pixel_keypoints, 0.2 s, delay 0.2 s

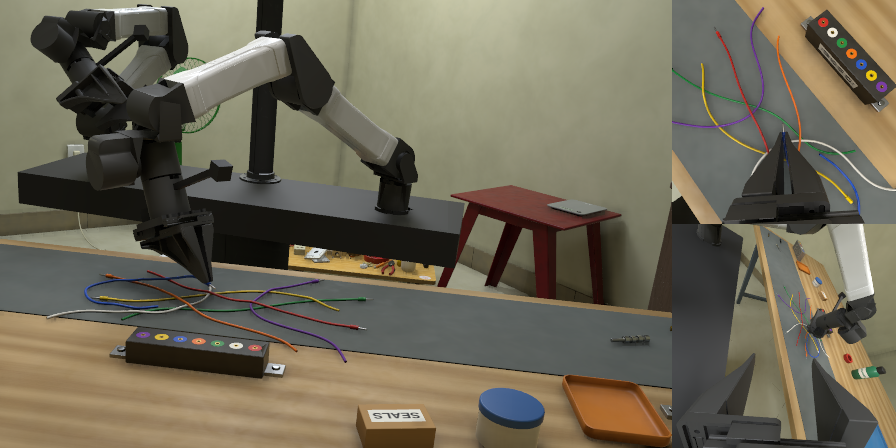R -358 -208 1250, 56 73 -38, -30 -25 -92, 75. L -178 69 963, 24 97 -2, -61 13 -78, 4. Camera 396, 9 -96 -28

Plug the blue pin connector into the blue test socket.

L356441498365570496374568494
